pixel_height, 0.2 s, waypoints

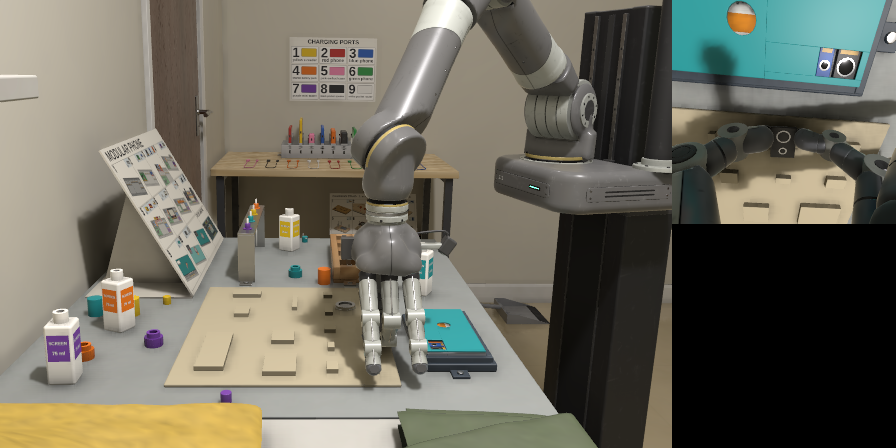R 77 385 932, 1 100 -1, 7 -1 -100, 19, tips 0 -22 158, 30 122 160, 0 20 160, -30 122 160. Camera 407, 0 23 97, 100 -2 0

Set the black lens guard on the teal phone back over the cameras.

R383327036500500500498t500501499i500499501m500499499r500500500
